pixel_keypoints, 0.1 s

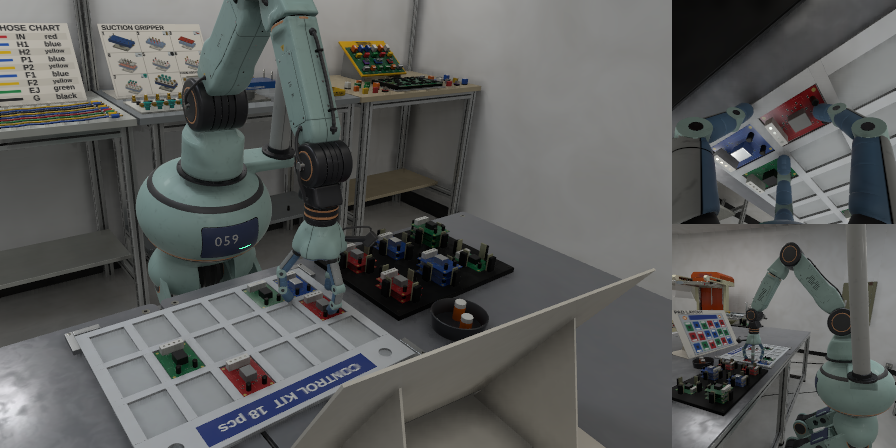R -34 130 989, -5 92 40, -43 34 -84, 80, tips 0 -47 147, 39 22 146, -44 26 146. Base. Camera 528, 5 -91 -40

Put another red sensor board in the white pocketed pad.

R482517500492589498469623503t500502500i497498500m504498501 B500500500
